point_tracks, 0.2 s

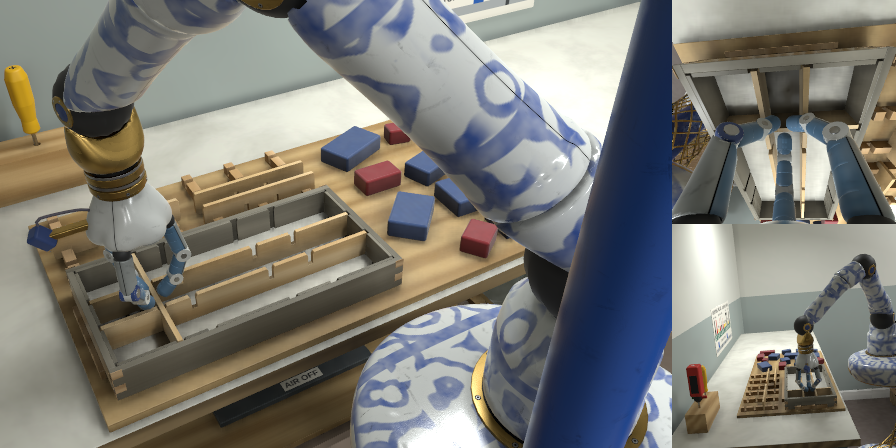R -219 78 833, 5 79 61, 6 -61 79, 12, tips 0 -14 146, 12 5 145, -13 8 146. Base. Camera 1427, 0 -80 -60
0: (124.8, 207.3, 0.760)
1: (144.9, 299.1, 0.820)
2: (152.3, 280.5, 0.845)
3: (0.000, -0.014, 0.146)
4: (0.012, 0.005, 0.145)
5: (-0.013, 0.008, 0.146)
base: (0.000, 0.000, 0.000)

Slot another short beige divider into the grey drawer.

0: (119.8, 189.3, 0.754)
1: (139.1, 284.6, 0.812)
2: (149.3, 262.7, 0.842)
3: (0.000, -0.018, 0.146)
4: (0.014, 0.007, 0.145)
5: (-0.015, 0.010, 0.146)
